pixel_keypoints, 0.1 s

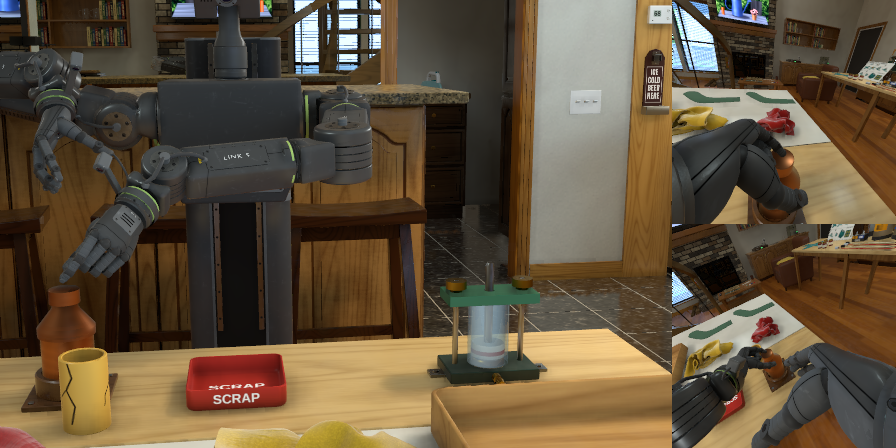R -384 -89 1310, 73 66 -17, -57 45 -69, 81, tips 13 -10 103, 18 89 104, 3 90 105, -11 90 102, -24 88 86. L -363 62 1172, -70 72 -4, -22 -16 96, 32, tips 12 -6 104, 11 -66 105, 5 -36 62, -8 -34 55, -18 -33 50. Base. Camera 447, -1 -98 -19

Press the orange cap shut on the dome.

R194335501272391501221430501 L293472483231562486228576481t500500500i501495500m500500500r500500500l500500500 B500500500
